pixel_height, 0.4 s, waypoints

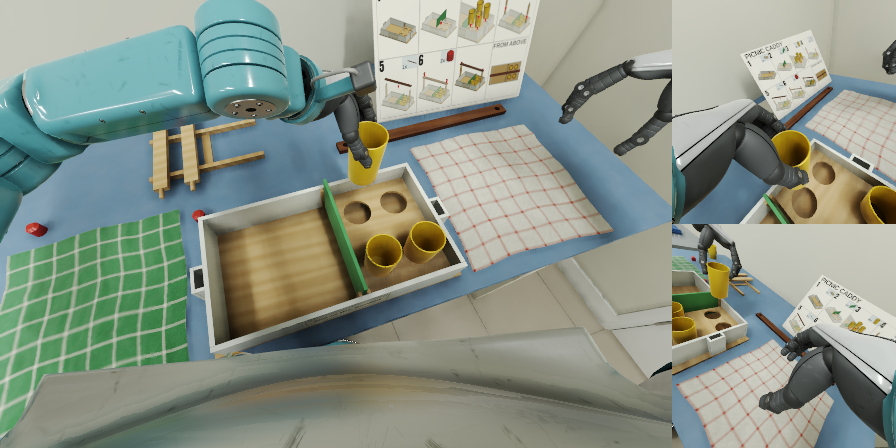R 397 287 317, -27 94 -22, -63 0 78, 70, tips 15 4 124, 21 89 125, 4 90 125. L 48 291 303, 49 87 -7, -13 -1 -99, 50, tips 15 -5 125, 21 -69 126, 4 -70 125. Base. Camera 490, 0 88 47, 100 0 0

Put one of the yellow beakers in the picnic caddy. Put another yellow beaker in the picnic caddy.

R595129202500500500501t500500500i500500500m500499500 L404156163500501500486t501490500i499508498m500502499 B500500500
